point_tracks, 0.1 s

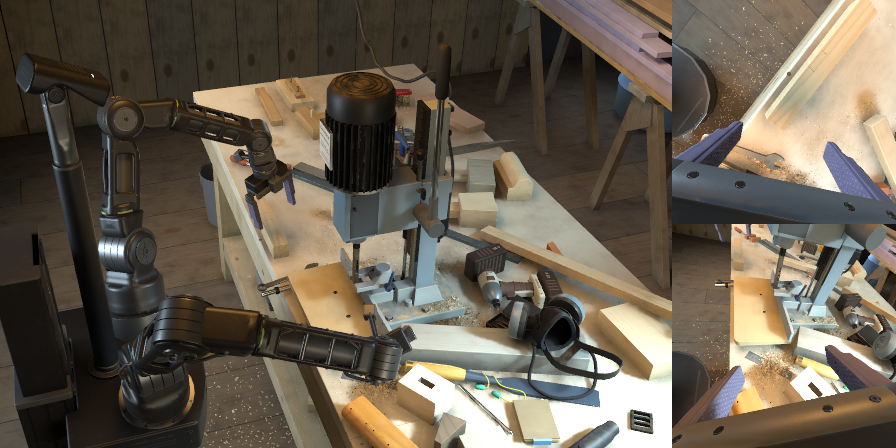R 92 249 1639, 6 6 100, 89 -46 -2, 110. L -165 -33 2165, 12 71 69, 70 -56 45, 110. Camera 1357, 1 -82 -57
0: (379.7, 350.0, 1.519)
1: (351.8, 358.8, 1.640)
2: (408.1, 329.8, 1.637)
10: (266.1, 177.6, 2.082)
11: (291.4, 197.9, 2.194)
12: (256.3, 224.2, 2.135)

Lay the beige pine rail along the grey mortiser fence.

0: (379.7, 350.0, 1.519)
1: (351.8, 358.9, 1.640)
2: (408.1, 329.7, 1.637)
10: (271.7, 180.7, 2.112)
11: (294.4, 201.2, 2.226)
12: (253.3, 220.1, 2.181)
